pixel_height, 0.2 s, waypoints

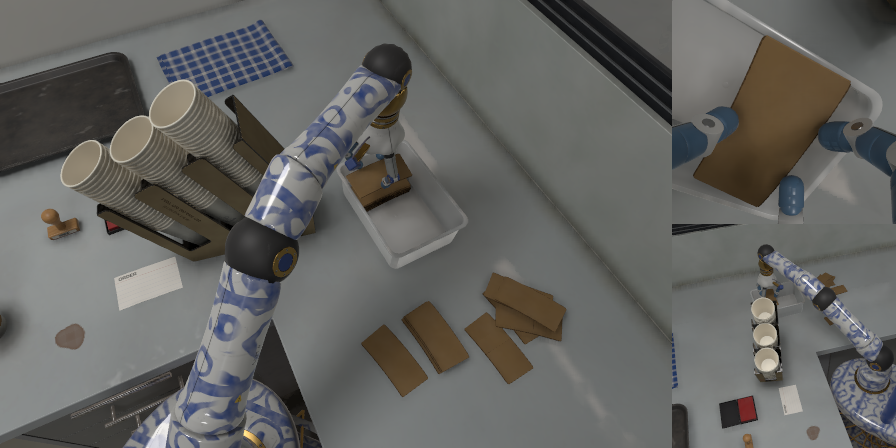R 60 705 558, -2 100 7, -45 -7 89, 54, tips 0 -42 147, 24 20 145, -24 20 145. Base. Camera 831, -2 86 52, 100 3 0

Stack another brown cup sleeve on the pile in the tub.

R376164122504500502485t500514497i496491498m504491498 B500500500
